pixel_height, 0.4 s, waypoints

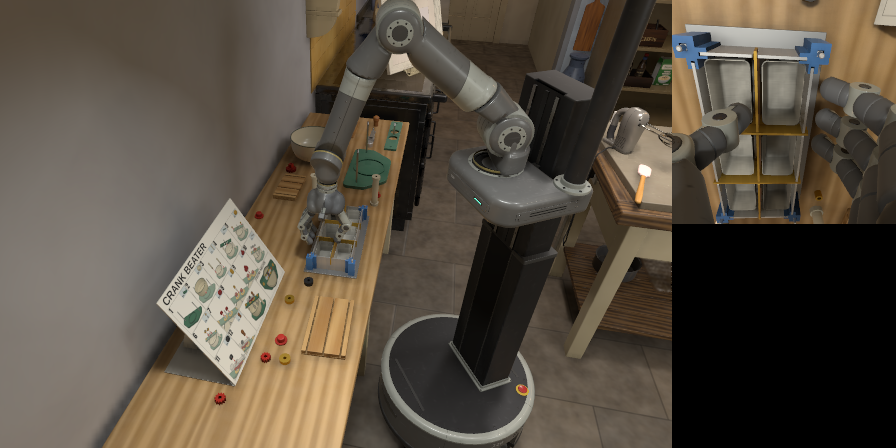R -26 927 1153, -4 100 1, -98 -5 17, 59, tips 0 -42 176, 30 40 178, 0 40 178, -30 40 178. Base. Camera 1036, 1 61 79, 100 -1 0

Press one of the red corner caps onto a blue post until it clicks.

R315249109500518500486t500511499i500492500m500492500r500492500 B500500500
